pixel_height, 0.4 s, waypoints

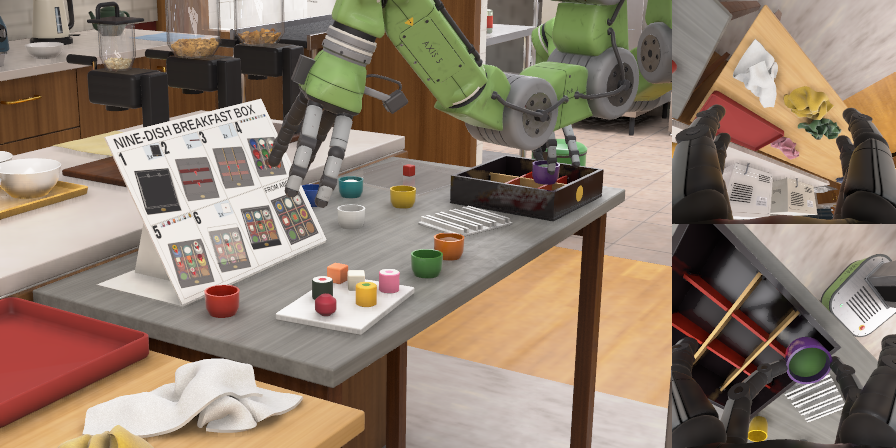R 445 537 2288, 1 100 -4, 16 -4 -99, 126, tips 18 -96 133, 18 104 128, -18 62 148, -18 -3 143. L -46 319 1292, -37 93 -7, 18 0 -98, 126, tips 18 74 147, 18 -74 147, -18 -74 147, -18 74 147. Base. Camera 642, 0 28 96, 100 0 0

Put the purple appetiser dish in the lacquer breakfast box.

R548182058500500500500t500500500m500494501r500506497 L297174322500500500500 B500500500
